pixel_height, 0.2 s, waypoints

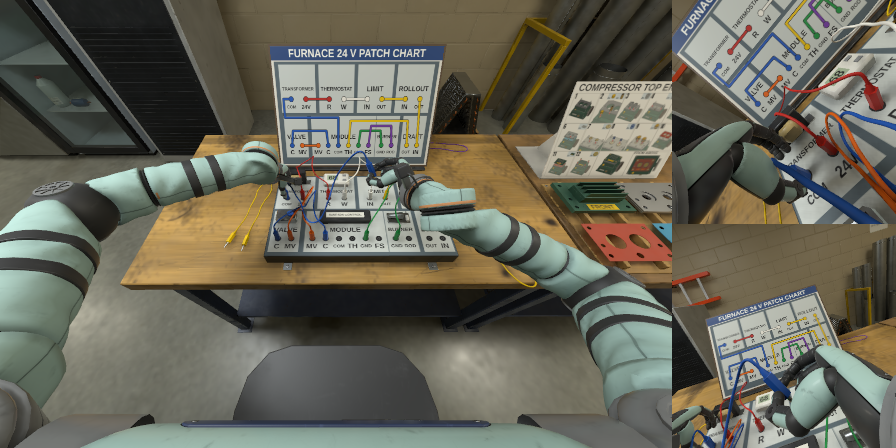R 75 335 377, -77 47 43, 49 0 87, 3, tips 15 26 90, 16 47 92, 6 37 53. L -153 491 481, 0 100 0, 0 0 -100, 39, tips 12 -15 105, 20 -67 105, 5 -67 105. Base. Head 0 49. Camera 571, 0 81 58, 100 0 0

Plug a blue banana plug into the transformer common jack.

R369173237500500500497t501507497i501494497m500500500 L285189082500500500498t500500500i500502500m500503500 B500500500 E500499
